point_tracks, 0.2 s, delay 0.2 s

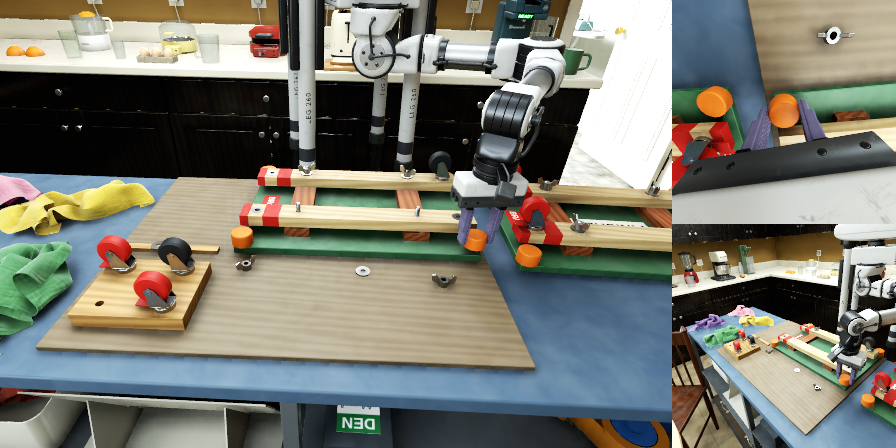R 255 22 728, -4 85 53, -99 2 -11, 39. Base. Camera 1263, 2 -84 -54
0: (490.8, 175.3, 0.664)
1: (490.1, 234.6, 0.731)
2: (459.4, 235.6, 0.724)
base: (0.000, 0.000, 0.000)

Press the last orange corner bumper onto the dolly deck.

0: (490.1, 177.8, 0.666)
1: (486.9, 236.8, 0.733)
2: (461.4, 237.6, 0.728)
